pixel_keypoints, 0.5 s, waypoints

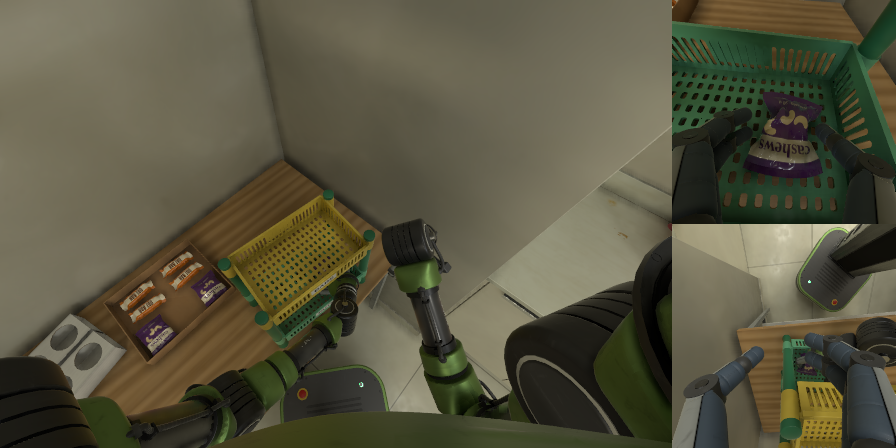R 175 102 755, 0 51 86, -67 64 -38, 44, tips 0 -31 146, 12 30 146, -12 30 147. L -33 162 1003, -48 -18 86, 77 -55 32, 69, tips 0 44 146, 12 -43 147, -12 -43 147. Base. Camera 1021, 0 -51 -86

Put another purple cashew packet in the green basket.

R580527500577545502560575498t500499500i500500500m500500500 L508610483499554446473579445t500500500i500500500m500500500 B500500500
